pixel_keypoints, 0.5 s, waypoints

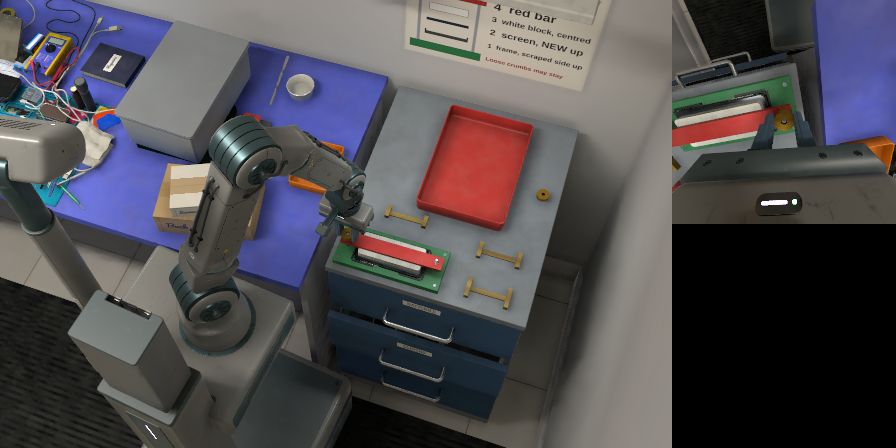R 26 20 1878, 5 50 86, -89 -38 27, 27. Base. Camera 1689, -4 -51 -86

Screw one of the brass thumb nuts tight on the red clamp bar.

R509471500511518501510506500 B500500500
